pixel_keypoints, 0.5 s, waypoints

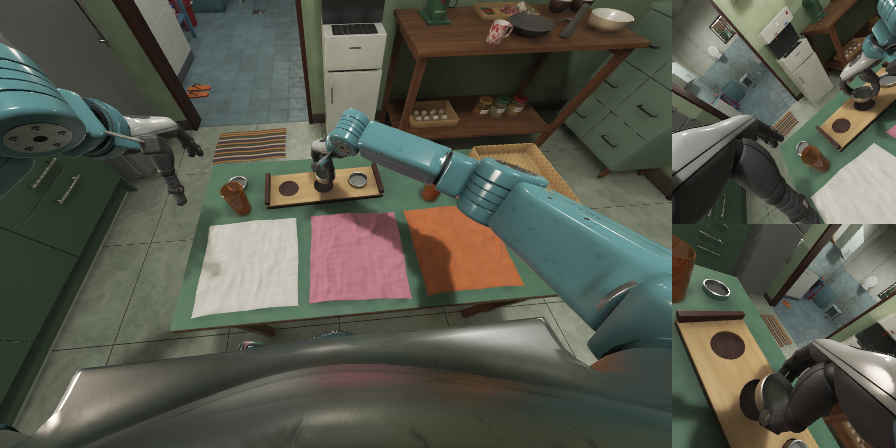R -34 -155 662, 0 51 86, -49 -75 44, 53, tips 16 11 124, 21 79 125, 4 79 126. L -272 -94 412, 0 51 86, 10 86 -51, 96, tips 15 12 123, 21 -106 124, 4 -106 125. Base. Camera 1347, 0 -51 -86

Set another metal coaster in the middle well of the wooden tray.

R483383540490441540481422529t501514498i499491499m500495499 L303331500 B500500500
